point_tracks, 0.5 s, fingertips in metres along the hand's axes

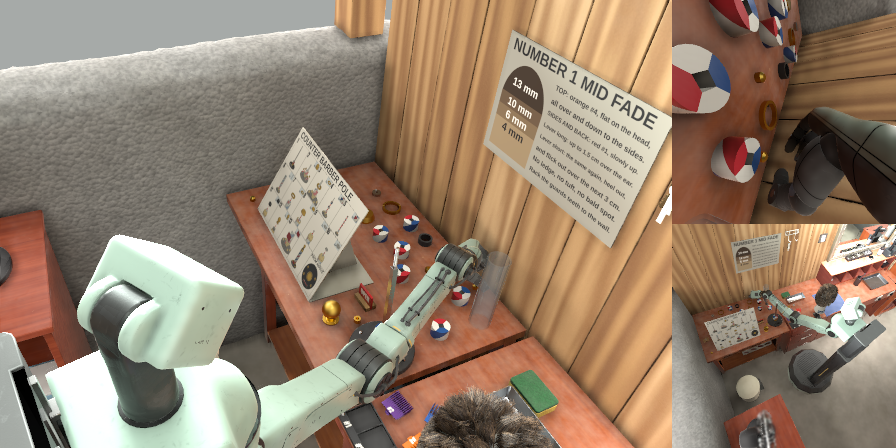R 393 142 1473, 65 54 54, -9 -64 76, 17, tips 22 31 129, 23 82 130, 8 53 89, -13 48 80. Base. Camera 1836, 5 -77 -64
0: (457.3, 253.2, 1.409)
1: (483.2, 280.8, 1.459)
2: (479.1, 270.8, 1.487)
3 thumb: (0.022, 0.031, 0.129)
4 index: (0.023, 0.082, 0.130)
5 middle: (0.008, 0.053, 0.089)
6 ring: (-0.013, 0.048, 0.080)
base: (0.000, 0.000, 0.000)

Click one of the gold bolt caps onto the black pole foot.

0: (456.1, 258.0, 1.421)
1: (481.9, 285.2, 1.471)
2: (477.8, 275.3, 1.500)
